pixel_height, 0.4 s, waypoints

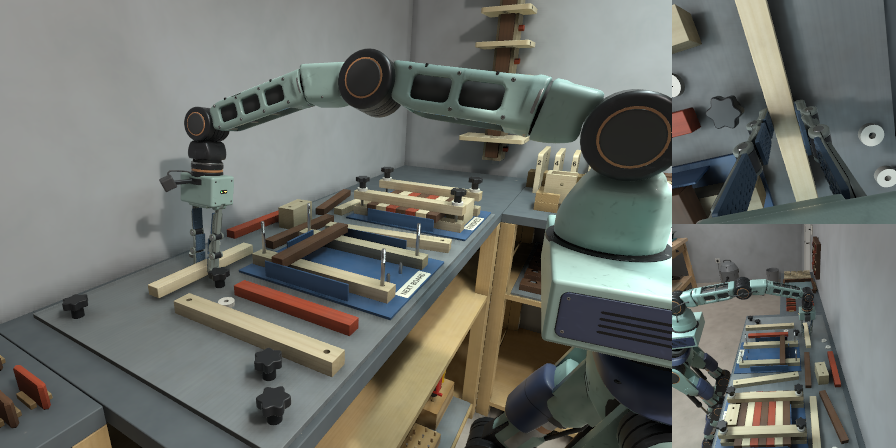R -275 359 818, -7 99 -12, -85 0 53, 29. Base. Camera 401, 0 32 95, 100 0 0

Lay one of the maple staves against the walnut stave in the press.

R199197179500500500471 B499499500
